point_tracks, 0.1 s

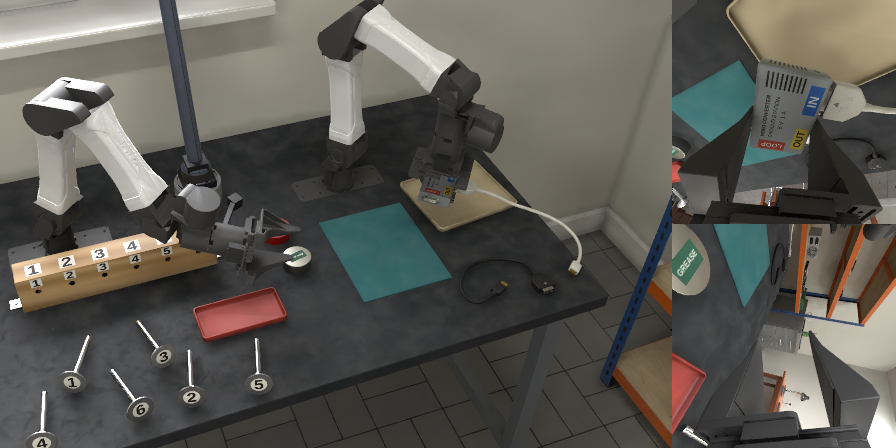R -82 35 1526, 97 21 15, 26 -87 -41, 55. L 212 -87 1714, -11 78 62, 96 25 -14, 64. Camera 1178, 3 -74 -67
0: (225.4, 228.0, 1.508)
1: (285.3, 259.4, 1.541)
2: (294.8, 224.1, 1.511)
10: (449.9, 131.2, 1.640)
11: (458.4, 185.6, 1.708)
12: (418.3, 175.7, 1.720)

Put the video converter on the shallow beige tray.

0: (225.4, 228.1, 1.508)
1: (285.3, 259.4, 1.541)
2: (294.8, 224.1, 1.511)
10: (457.6, 128.6, 1.675)
11: (464.3, 181.6, 1.743)
12: (430.6, 171.0, 1.761)
